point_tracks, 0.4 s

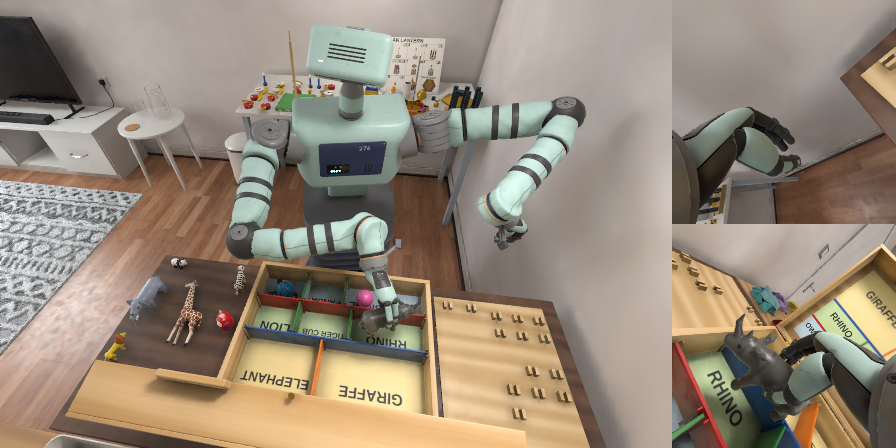R 117 212 736, 6 85 53, 22 50 -83, 35, tips 13 15 105, 20 63 106, 5 64 105. L 464 43 871, -4 50 87, -98 15 -13, 15, tips 13 -25 104, 20 -53 105, 5 -53 105. Base. Camera 818, -1 -70 -71
0: (386.3, 274.5, 0.673)
1: (380.8, 304.8, 0.759)
2: (389.2, 322.4, 0.713)
3: (0.013, 0.015, 0.105)
4: (0.020, 0.063, 0.106)
5: (0.005, 0.064, 0.105)
10: (525.9, 216.3, 0.767)
11: (495.8, 239.4, 0.869)
12: (507.3, 237.5, 0.873)
13: (0.013, -0.025, 0.104)
14: (0.020, -0.053, 0.105)
15: (0.005, -0.053, 0.105)
base: (0.000, 0.000, 0.000)

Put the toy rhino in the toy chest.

0: (385.7, 289.0, 0.715)
1: (381.9, 318.3, 0.796)
2: (387.8, 331.0, 0.761)
3: (0.015, 0.039, 0.098)
4: (0.019, 0.050, 0.103)
5: (0.005, 0.052, 0.102)
10: (525.6, 216.3, 0.766)
11: (495.5, 239.5, 0.868)
12: (507.1, 237.6, 0.873)
13: (0.013, -0.026, 0.104)
14: (0.020, -0.054, 0.106)
15: (0.005, -0.054, 0.105)
